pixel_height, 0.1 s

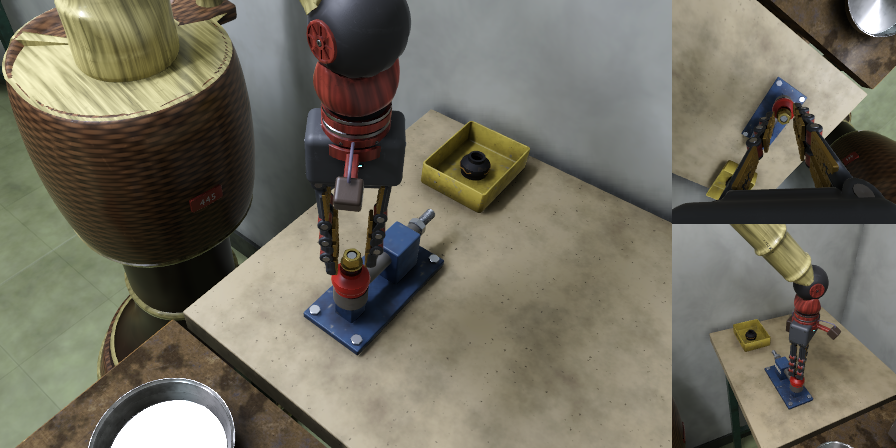R 20 532 456, 0 100 0, -100 0 5, 30. Camera 665, 0 73 68, 100 0 0

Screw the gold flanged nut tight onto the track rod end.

R350248133500467500478
